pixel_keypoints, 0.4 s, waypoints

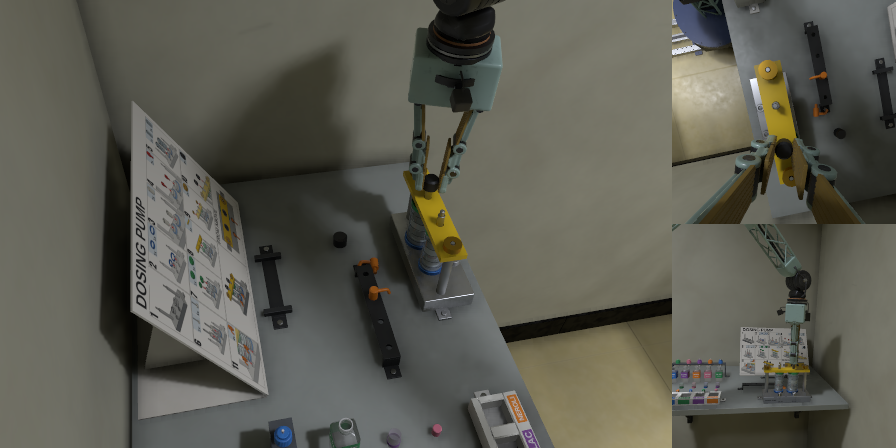R 158 -80 1039, -4 68 73, -99 -12 6, 24. Base. Camera 885, 4 -68 -73

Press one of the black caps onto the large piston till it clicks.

R607339501612429500576423501 B500500500
